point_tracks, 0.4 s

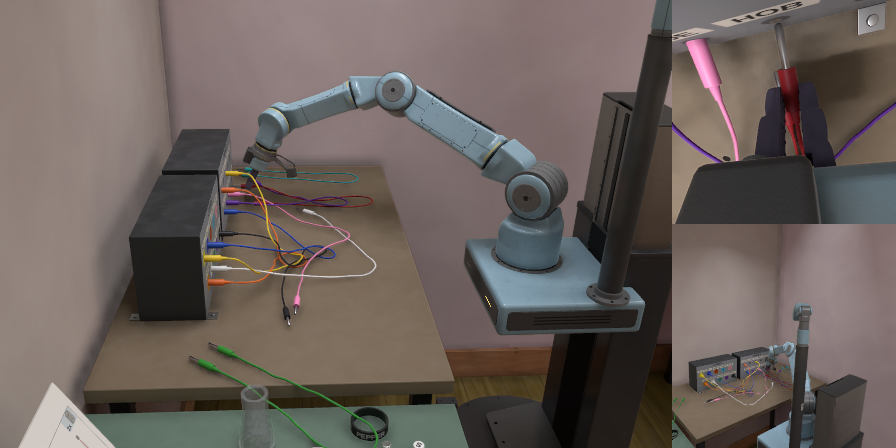R -236 -108 1835, -43 83 36, -5 -43 90, 11. Base. Camera 748, 1 -90 -43
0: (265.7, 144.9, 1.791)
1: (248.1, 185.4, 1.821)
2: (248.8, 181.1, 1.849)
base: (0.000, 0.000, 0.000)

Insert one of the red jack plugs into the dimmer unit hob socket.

0: (257.7, 144.9, 1.789)
1: (240.4, 184.6, 1.824)
2: (240.9, 181.9, 1.842)
